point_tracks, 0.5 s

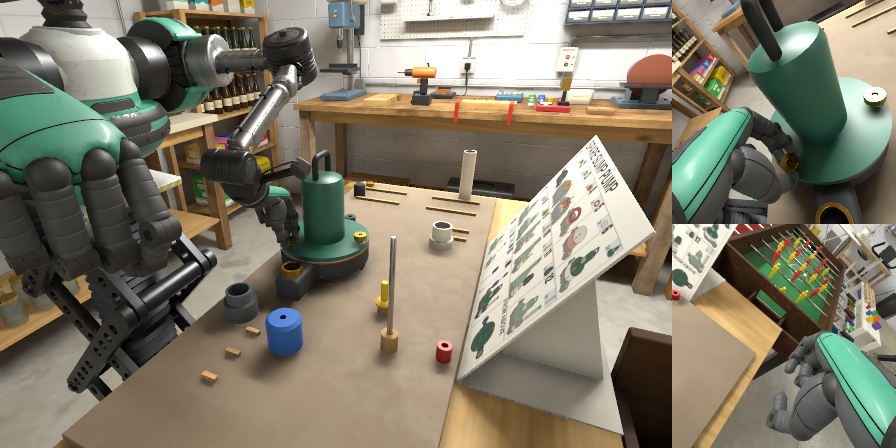R -143 32 241, 3 90 44, 94 13 -32, 14, tips 18 26 107, 17 68 108, 7 43 74, -10 41 66, -22 39 60. L -93 26 742, 19 85 49, -11 51 -85, 15, tips 14 -28 124, 25 -59 126, 7 -57 125, -10 -40 63, -21 -40 57. Base. Camera 1254, -3 -90 -43
0: (37.2, 69.5, 0.188)
1: (88.2, 269.2, 0.246)
2: (128.5, 278.4, 0.235)
3: (0.018, 0.026, 0.107)
4: (0.017, 0.068, 0.108)
5: (0.007, 0.043, 0.074)
6: (-0.010, 0.041, 0.066)
7: (-0.022, 0.039, 0.060)
10: (270.1, 180.7, 0.684)
11: (285.2, 241.6, 0.727)
12: (289.1, 231.8, 0.757)
13: (0.014, -0.028, 0.124)
14: (0.025, -0.059, 0.126)
15: (0.007, -0.057, 0.125)
16: (-0.010, -0.040, 0.063)
17: (-0.021, -0.040, 0.057)
base: (0.000, 0.000, 0.000)

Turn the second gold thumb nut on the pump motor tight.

0: (36.9, 70.1, 0.188)
1: (87.9, 269.8, 0.246)
2: (128.6, 279.2, 0.235)
4: (0.018, 0.067, 0.108)
6: (-0.010, 0.040, 0.066)
10: (270.3, 180.4, 0.683)
11: (285.2, 241.8, 0.725)
12: (289.5, 231.1, 0.757)
13: (0.014, -0.026, 0.123)
14: (0.025, -0.061, 0.126)
15: (0.007, -0.060, 0.125)
17: (-0.020, -0.040, 0.056)
